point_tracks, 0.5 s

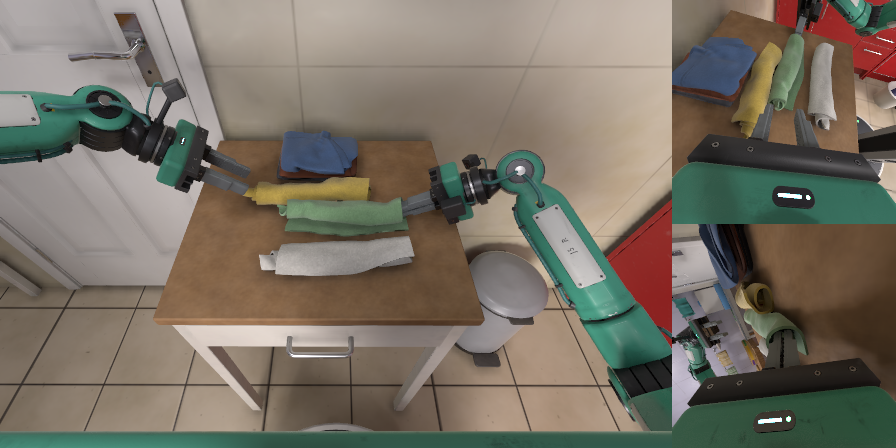R 130 -29 646, -86 27 43, 50 61 61, 2. L -165 -78 571, 79 33 52, 10 77 -64, 32. Base. Head 0 50. Camera 1306, 0 -64 -77
0: (463.8, 189.1, 0.594)
1: (398.8, 204.6, 0.639)
2: (403.1, 211.9, 0.653)
10: (167.4, 147.0, 0.508)
11: (238.8, 188.6, 0.554)
12: (241.3, 168.3, 0.587)
base: (0.000, 0.000, 0.000)
head: (0.000, 0.873)

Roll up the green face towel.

0: (463.8, 189.0, 0.593)
1: (399.0, 205.0, 0.639)
2: (402.9, 211.5, 0.652)
10: (176.8, 160.7, 0.533)
11: (244.4, 199.2, 0.577)
12: (246.9, 180.2, 0.609)
